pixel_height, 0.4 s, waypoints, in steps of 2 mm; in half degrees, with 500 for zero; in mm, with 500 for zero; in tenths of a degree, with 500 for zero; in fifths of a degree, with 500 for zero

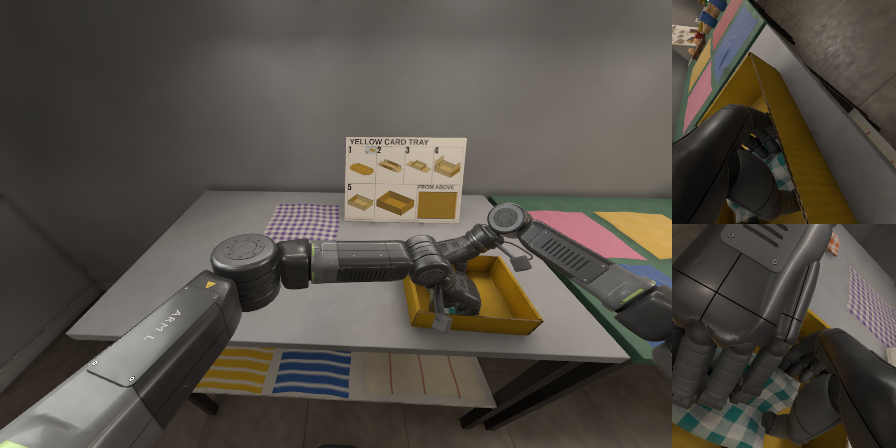R 274 495 379, 2 100 0, -100 2 8, 50, tips 15 15 124, 21 79 125, 4 79 126, -12 79 122, -27 82 109. L 266 497 292, 3 98 20, -100 1 9, 50, tips 15 -14 124, 21 -80 125, 4 -79 125, -13 -80 122, -27 -82 109. Base. Head 2 34. Camera 1356, 0 62 78, 100 0 0

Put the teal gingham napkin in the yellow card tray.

R437279431500500500501t500499500i500500500m500500500r500500500 L447310429500500501499t500500500i500501501m500500500r500500500l500500500 B500500500 E499500
